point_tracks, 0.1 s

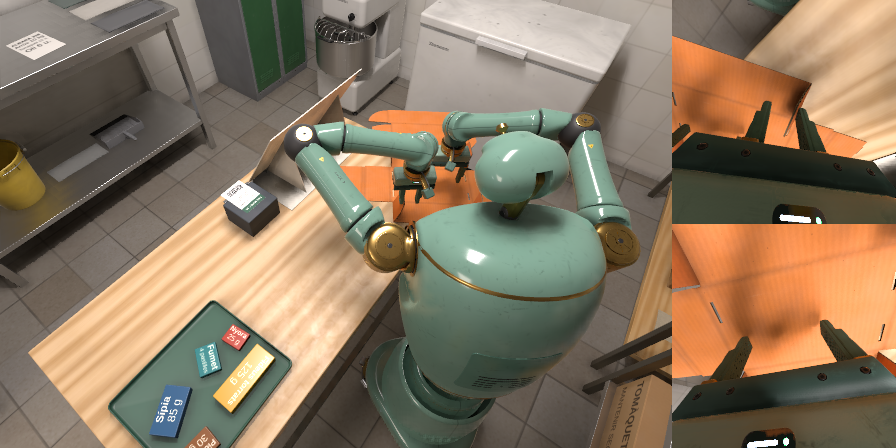R 341 -148 1183, -1 59 81, -100 -2 1, 96. L 217 -74 1081, 4 54 84, -100 4 2, 35. Base. Camera 911, 0 -59 -81
0: (450.2, 149.1, 1.086)
1: (458.5, 177.5, 1.183)
2: (422.6, 176.7, 1.184)
10: (414.3, 171.3, 0.980)
11: (399.0, 198.5, 1.081)
12: (417.7, 197.7, 1.080)
base: (0.000, 0.000, 0.000)

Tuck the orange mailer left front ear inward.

0: (450.1, 149.2, 1.087)
1: (458.4, 177.5, 1.183)
2: (422.5, 176.8, 1.184)
10: (409.6, 168.3, 0.973)
11: (394.3, 195.8, 1.075)
12: (413.1, 195.4, 1.074)
